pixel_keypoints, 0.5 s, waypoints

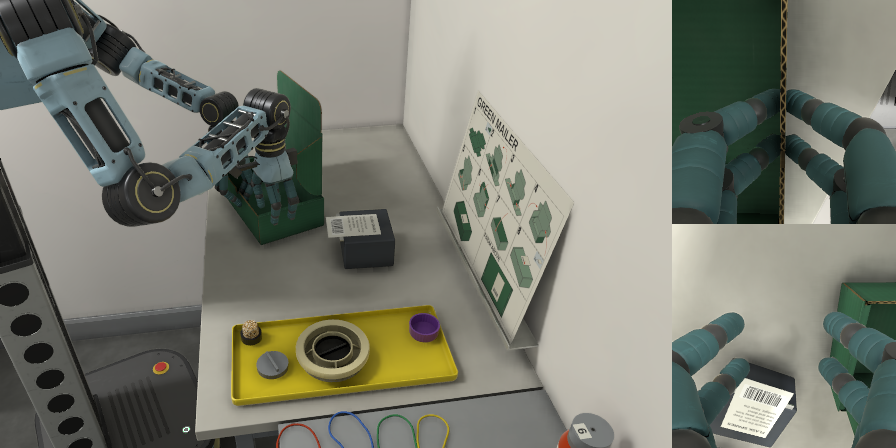R -125 -34 1219, 1 81 58, -49 -50 71, 52, tips 19 -34 131, 19 34 132, -19 34 132, -19 -34 131. L -234 -60 1416, 13 91 40, -87 30 -38, 0, tips 18 6 130, 19 -6 130, -19 -6 130, -19 6 130. Base. Camera 1615, -1 -81 -59

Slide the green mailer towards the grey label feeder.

R435398501448488499432461503t500500500i500500500m500500500r500500500 L392390502399463501406459501t500475483i500537469m500538468r500464470 B500500500
